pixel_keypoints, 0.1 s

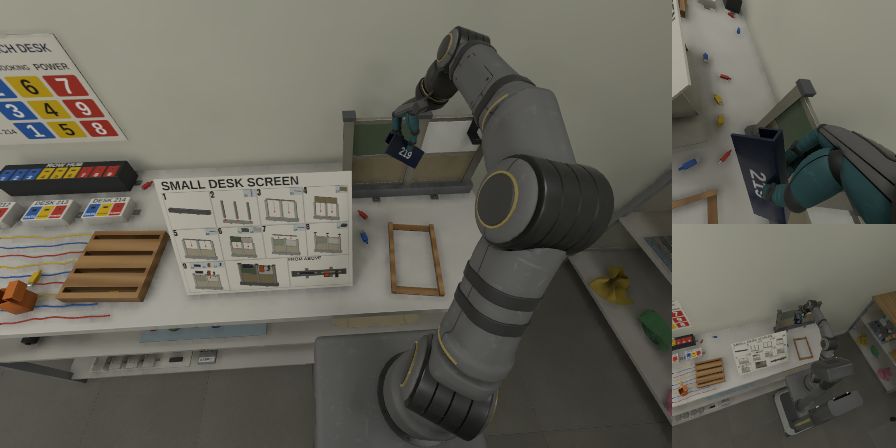R 156 -181 648, 11 75 66, -54 -51 67, 15, tips 13 23 105, 17 50 106, 4 51 105. Base. Camera 694, 0 -59 -81

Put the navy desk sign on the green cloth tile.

R557264472565350492560346479t501515496i501489496m500498500 B500500500
